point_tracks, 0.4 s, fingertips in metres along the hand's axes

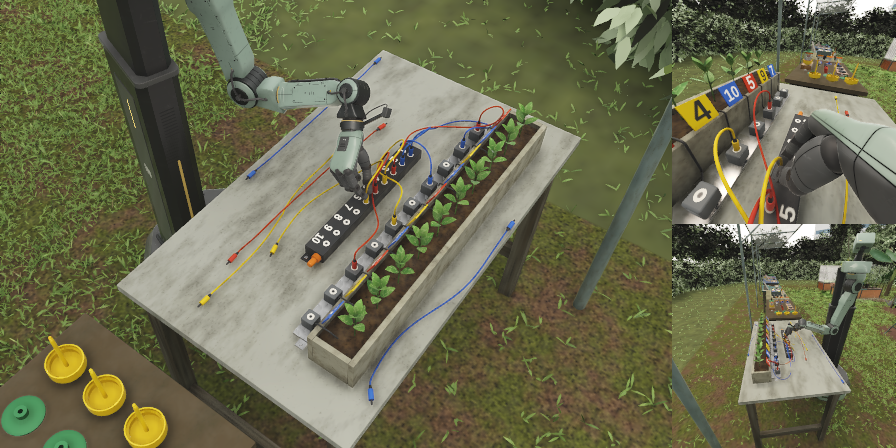R 78 -87 1876, 40 78 48, -59 62 -51, 0, tips 20 46 148, 22 68 150, 8 54 78, -14 50 70. Base. Camera 2270, 0 -63 -77
0: (346.6, 153.0, 1.819)
1: (366.3, 188.1, 1.881)
2: (362.0, 192.5, 1.871)
3 thumb: (0.020, 0.046, 0.148)
4 index: (0.022, 0.068, 0.150)
5 middle: (0.008, 0.054, 0.078)
6 ring: (-0.014, 0.050, 0.070)
base: (0.000, 0.000, 0.000)

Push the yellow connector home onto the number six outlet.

0: (346.2, 152.5, 1.818)
1: (366.7, 186.8, 1.883)
2: (360.8, 192.9, 1.869)
3 thumb: (0.019, 0.037, 0.149)
4 index: (0.021, 0.075, 0.150)
5 middle: (0.008, 0.053, 0.088)
6 ring: (-0.014, 0.048, 0.080)
